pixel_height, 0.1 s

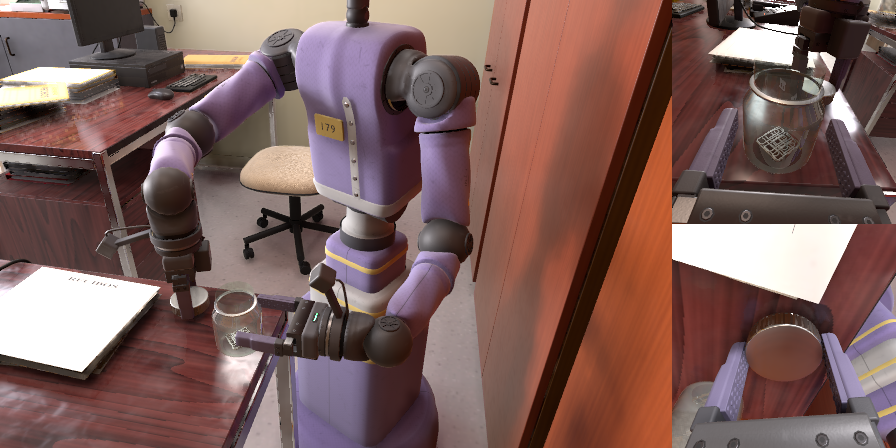R -220 453 562, 0 100 0, -20 0 98, 55. L -104 429 485, -98 -1 22, 22 0 98, 68. Camera 474, 0 50 87, 100 -1 0

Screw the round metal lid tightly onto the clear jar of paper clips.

R187286041500495500490 L255319045
